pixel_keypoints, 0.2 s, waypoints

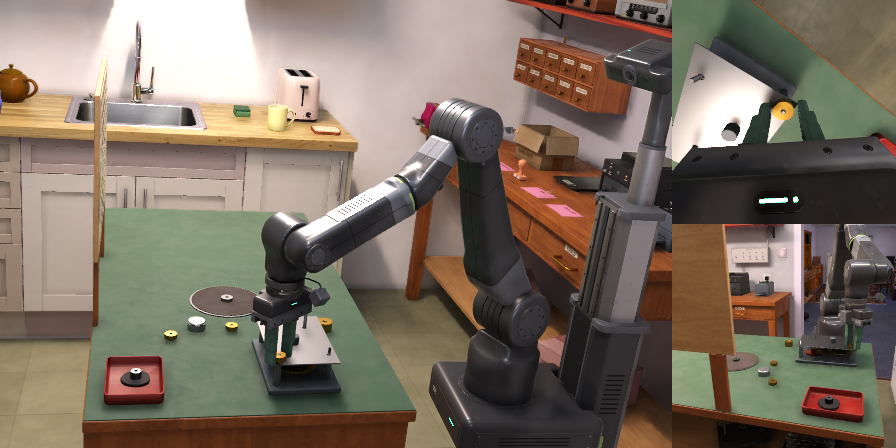R -103 233 1531, -10 94 32, -62 20 -76, 33. Base. Camera 798, 10 -94 -32

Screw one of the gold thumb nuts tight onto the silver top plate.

R447600501446682503438701497 B500500500
